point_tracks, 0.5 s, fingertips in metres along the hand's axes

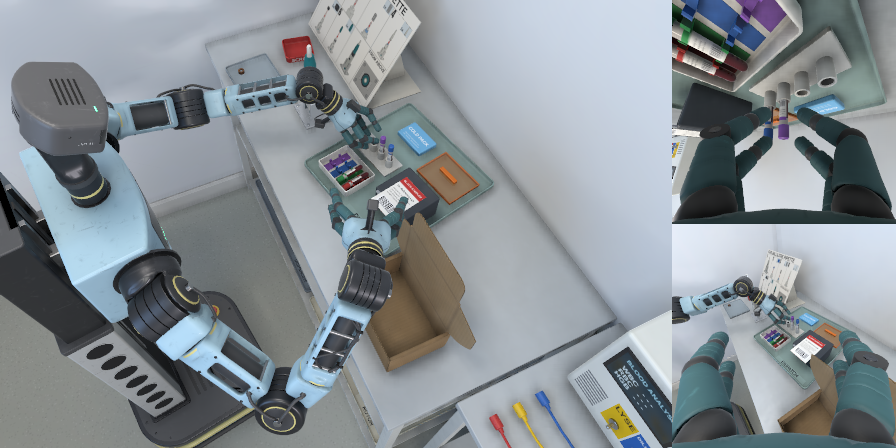R 60 -34 1004, 7 -59 81, 99 12 0, 112, tips 19 -66 131, 19 66 131, -19 66 131, -19 -66 131. L 91 -230 1395, 70 46 55, 17 -85 50, 26, tips 19 21 131, 19 -21 131, -19 -21 131, -19 20 131. Base. Camera 1174, 0 -51 -86
0: (364.8, 244.5, 0.907)
1: (331.9, 200.9, 1.004)
2: (401.2, 209.4, 1.004)
3 thumb: (0.019, -0.066, 0.131)
4 index: (0.019, 0.066, 0.131)
5 middle: (-0.019, 0.066, 0.131)
6 ring: (-0.019, -0.066, 0.131)
10: (337.7, 108.7, 1.329)
11: (370.7, 128.7, 1.406)
12: (368.4, 142.0, 1.383)
13 thumb: (0.019, 0.021, 0.131)
14 index: (0.019, -0.021, 0.131)
15 middle: (-0.019, -0.021, 0.131)
16 ring: (-0.019, 0.020, 0.131)
base: (0.000, 0.000, 0.000)

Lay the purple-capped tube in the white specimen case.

0: (364.9, 244.6, 0.907)
1: (331.9, 200.9, 1.004)
2: (401.2, 209.5, 1.004)
10: (343.5, 113.9, 1.340)
11: (376.0, 133.3, 1.417)
12: (373.7, 146.8, 1.394)
13 thumb: (0.019, 0.022, 0.130)
14 index: (0.019, -0.022, 0.130)
